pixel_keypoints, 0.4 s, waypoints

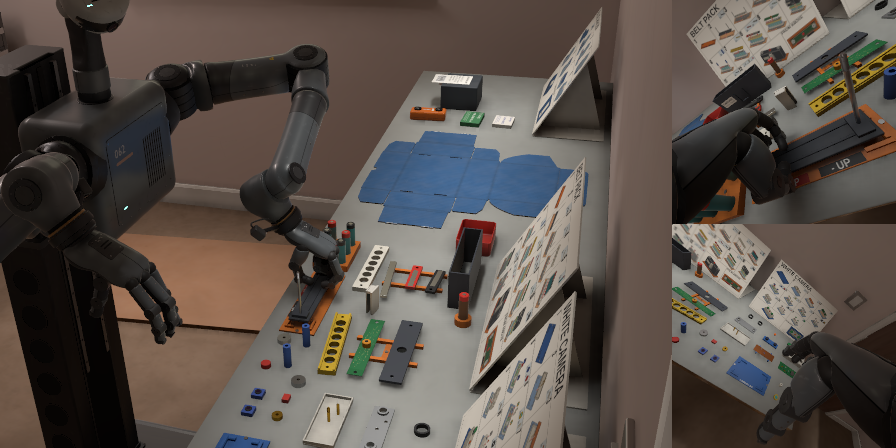R -283 128 1220, 3 88 47, 95 12 -29, 96, tips 17 -13 122, 29 106 123, 6 107 125, -18 107 121. L -34 123 1742, 2 89 45, -99 -3 11, 7, tips 17 -29 108, 25 -60 109, 6 -45 64, -14 -43 56. Base. Camera 1789, -3 -88 -47

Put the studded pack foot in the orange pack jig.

R286523500 L481519504477598503488598504t501494498i500507497m500500500r500500500 B500500500
